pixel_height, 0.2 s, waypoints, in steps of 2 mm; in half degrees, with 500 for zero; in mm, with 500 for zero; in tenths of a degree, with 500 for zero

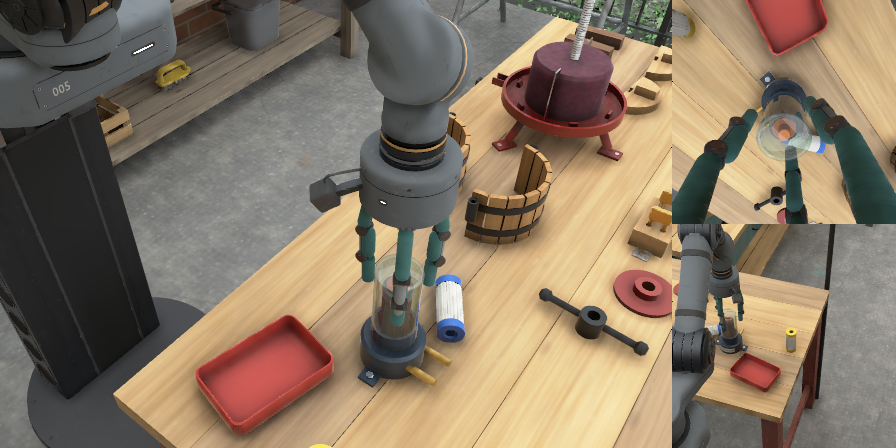R 75 575 508, 0 100 0, -82 0 58, 69. Base. Camera 1465, 0 68 73, 100 0 0

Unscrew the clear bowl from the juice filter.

R397286445500554500500 B500500500
